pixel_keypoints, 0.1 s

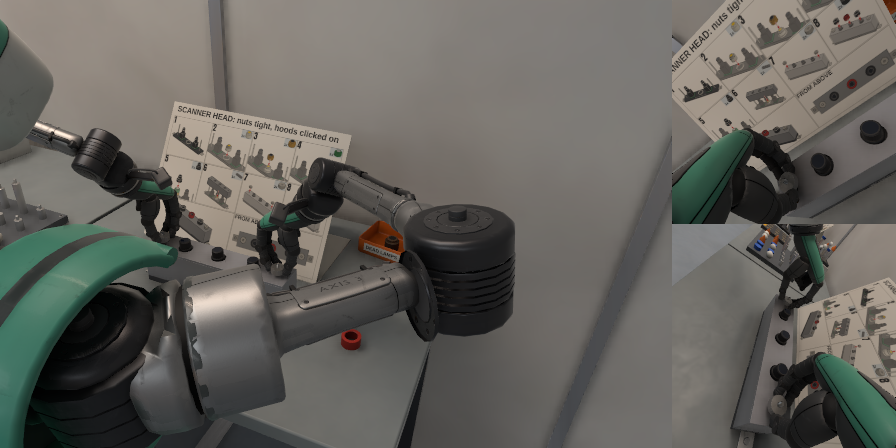R -99 73 876, -3 87 49, -78 -33 52, 16, tips 15 31 124, 24 63 125, 6 59 125, -10 41 57, -22 41 52. L -329 20 944, -6 87 49, -34 45 -83, 16, tips 15 -31 124, 24 -62 125, 6 -63 125, -10 -42 57, -22 -41 51. Base. Camera 598, 5 -87 -50

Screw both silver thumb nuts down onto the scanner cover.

R443472498446567500441558497t504520493i498488496m499492496r500501498l500500500 L318427500322517509332511492t501481493i498511496m500507497r500500500l500500500 B500500500
